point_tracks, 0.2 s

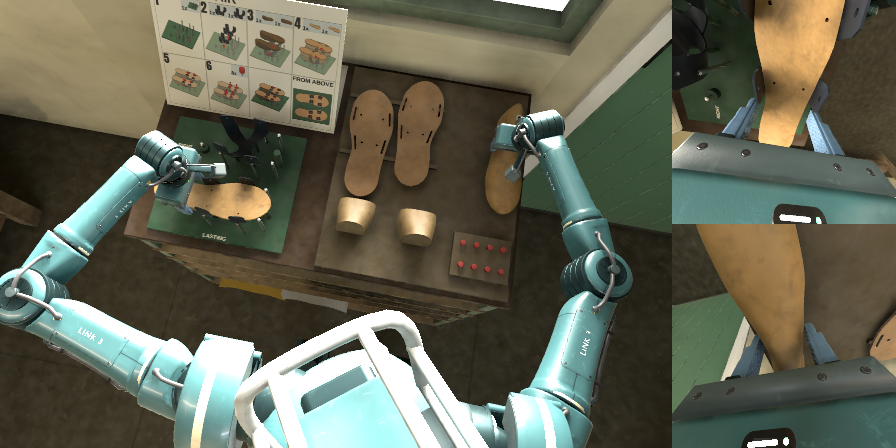R 399 -175 1141, 4 2 100, -99 -16 4, 55. L -304 -65 1043, -1 26 96, -23 94 -26, 68. Base. Camera 1951, 0 -26 -97
0: (525.3, 137.0, 1.021)
1: (523.6, 149.8, 1.139)
2: (491.0, 144.6, 1.142)
10: (174.0, 171.5, 0.927)
11: (184.7, 211.5, 1.032)
12: (197.5, 173.2, 1.054)
base: (0.000, 0.000, 0.000)

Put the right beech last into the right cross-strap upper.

0: (534.5, 126.6, 0.971)
1: (529.0, 140.8, 1.090)
2: (499.4, 136.1, 1.092)
10: (166.5, 162.8, 0.887)
11: (179.8, 205.3, 0.991)
12: (193.8, 165.7, 1.013)
